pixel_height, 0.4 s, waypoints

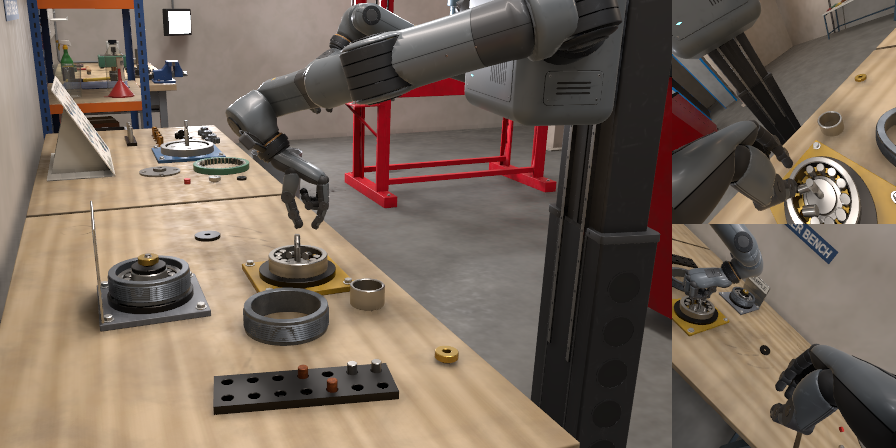R -31 225 1640, 0 100 1, -89 0 -47, 17, tips 17 30 124, 25 63 125, 6 63 125, -13 40 67. L -52 382 1231, 1 99 -14, -100 1 -1, 5, tips 17 -31 123, 25 -62 125, 6 -44 75, -13 -40 66. Camera 492, 0 30 95, 100 0 0

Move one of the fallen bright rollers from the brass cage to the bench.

R322105267500500500499t501500500i500500500r500500500 L306235080500503500501t500500500i500500500m500500500r500500500
